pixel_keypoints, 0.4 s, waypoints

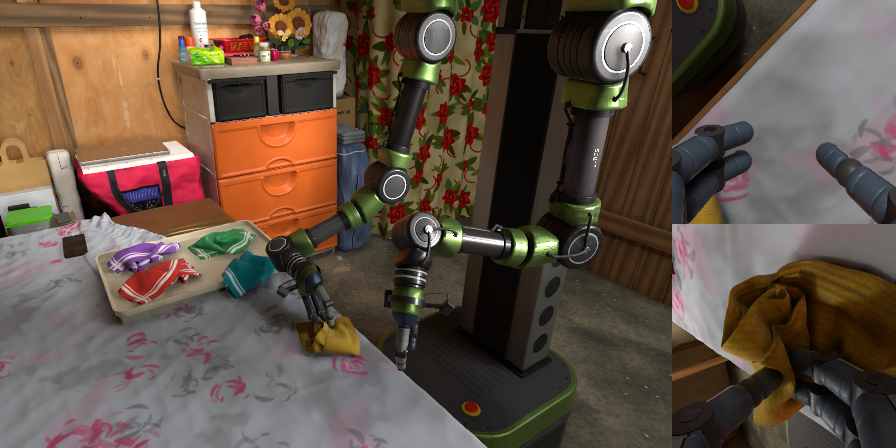R -18 240 1115, 44 86 -27, -38 45 81, 0, tips 0 -9 145, 12 9 146, -12 7 147. L 132 249 900, 0 91 41, -27 40 -88, 45, tips 0 32 146, 12 -30 146, -12 -30 147. Base. Camera 1192, 0 -91 -41

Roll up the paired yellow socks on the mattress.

R470581504493644498488649508t500490500i500508500m500510499 L570612500564707497568673503t500500500i500500500m500499499 B500500500
